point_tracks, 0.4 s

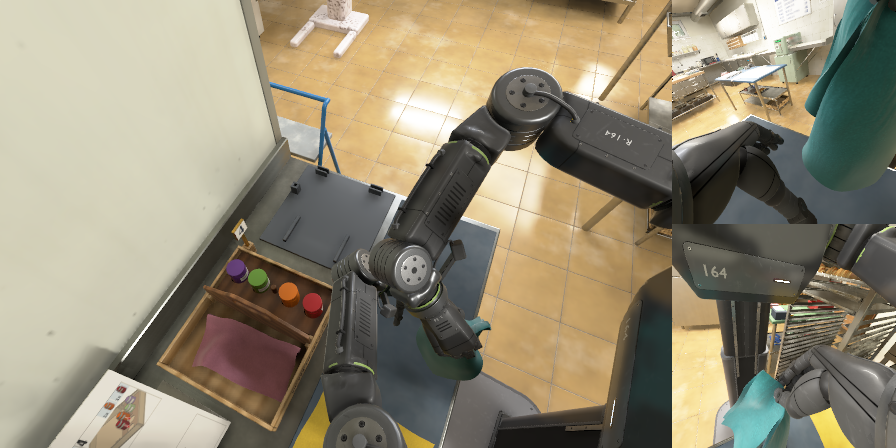R 219 181 579, 50 31 81, 34 79 -51, 0, tips 14 40 101, 17 50 105, 3 46 104, -11 43 102, -23 45 92. L 170 183 748, 27 78 57, -84 48 -26, 81, tips 13 11 103, 18 -89 104, 3 -90 105, -11 -90 102, -23 -88 85. Base. Camera 857, -3 -52 -85
0: (450.3, 327.2, 0.481)
1: (463.4, 326.0, 0.584)
2: (469.7, 337.4, 0.574)
3: (0.014, 0.040, 0.101)
4: (0.017, 0.050, 0.105)
5: (0.003, 0.046, 0.104)
6: (-0.011, 0.043, 0.102)
7: (-0.023, 0.045, 0.092)
10: (405.4, 268.8, 0.680)
11: (395.6, 320.9, 0.735)
12: (431.7, 295.3, 0.762)
13: (0.013, 0.011, 0.103)
14: (0.018, -0.089, 0.104)
15: (0.003, -0.090, 0.105)
16: (-0.011, -0.090, 0.102)
17: (-0.023, -0.088, 0.085)
base: (0.000, 0.000, 0.000)

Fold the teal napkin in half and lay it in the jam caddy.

3: (0.014, 0.047, 0.098)
4: (0.017, 0.040, 0.102)
5: (0.003, 0.044, 0.103)
6: (-0.011, 0.044, 0.102)
10: (415.9, 280.0, 0.668)
11: (405.6, 333.2, 0.720)
12: (442.7, 307.4, 0.746)
13: (0.013, 0.010, 0.104)
14: (0.018, -0.089, 0.105)
15: (0.003, -0.089, 0.105)
16: (-0.010, -0.090, 0.102)
17: (-0.023, -0.088, 0.086)
